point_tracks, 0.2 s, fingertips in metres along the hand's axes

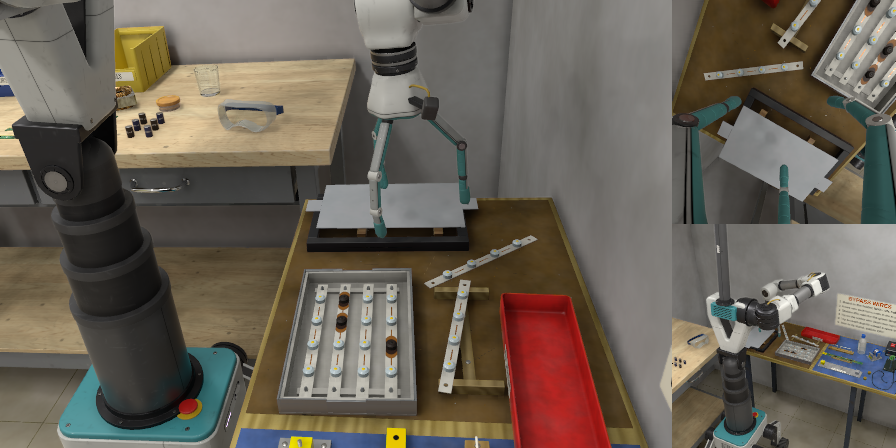R 109 -32 901, 15 84 51, -98 8 16, 146, tips 0 -79 200, 69 40 200, -69 40 200. Camera 1234, -7 -85 -52
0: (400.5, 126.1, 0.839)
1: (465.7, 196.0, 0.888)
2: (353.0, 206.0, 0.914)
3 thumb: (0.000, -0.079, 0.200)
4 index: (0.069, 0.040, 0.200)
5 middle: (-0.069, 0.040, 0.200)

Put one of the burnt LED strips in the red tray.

0: (394.1, 148.0, 0.785)
1: (455.4, 222.8, 0.835)
2: (349.7, 230.2, 0.857)
3 thumb: (0.000, -0.068, 0.200)
4 index: (0.059, 0.034, 0.200)
5 middle: (-0.059, 0.034, 0.200)
